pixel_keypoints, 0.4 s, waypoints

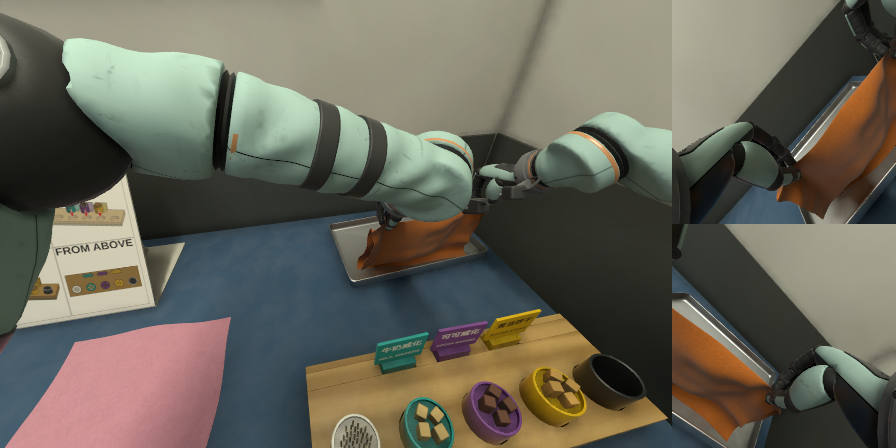R 280 -38 482, -1 66 75, -16 -74 65, 0, tips 16 30 105, 17 42 103, 4 41 101. L 94 -4 446, -1 66 75, 15 74 -65, 0, tips 15 -30 105, 18 -43 103, 4 -41 101. Base. Camera 411, -2 -79 -61

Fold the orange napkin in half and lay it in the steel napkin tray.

R671391501t501507498i500498500m500499500 L563414501t501493498i500503499m500501500 B500500500
